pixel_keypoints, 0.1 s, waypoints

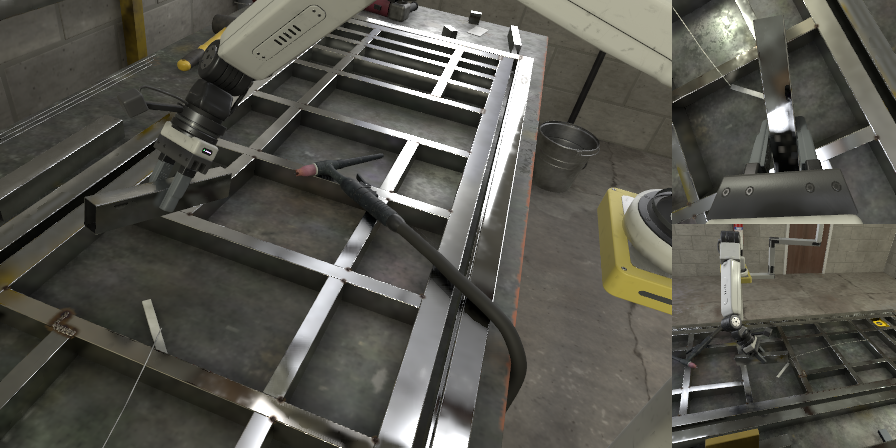R -232 -37 692, -47 88 7, -77 -45 45, 25. Camera 1318, 13 -77 -62

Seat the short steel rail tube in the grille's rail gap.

R345330476318463492307454473
